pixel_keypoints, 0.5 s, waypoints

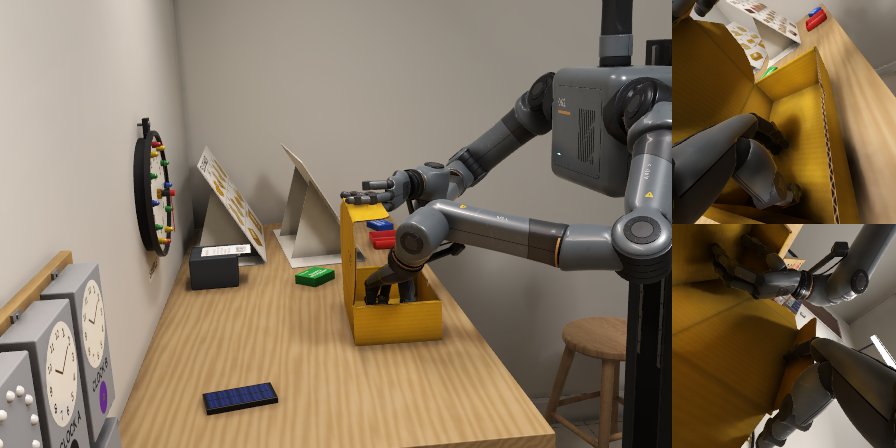R 28 -47 1496, -99 5 -9, 10 20 -97, 96, tips 16 -13 122, 29 108 122, 6 106 125, -13 40 67. L 109 186 1414, 4 97 22, 56 16 -81, 53, tips 16 -13 123, 27 -83 124, 6 -83 124, -13 -41 65. Base. Camera 1331, -5 -97 -23

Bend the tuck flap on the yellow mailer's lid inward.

R565504508507469503513485503t500500500i500497501m500500501r500500501 L555564500570663499544646502t501502500i500500500m500501500r500500499
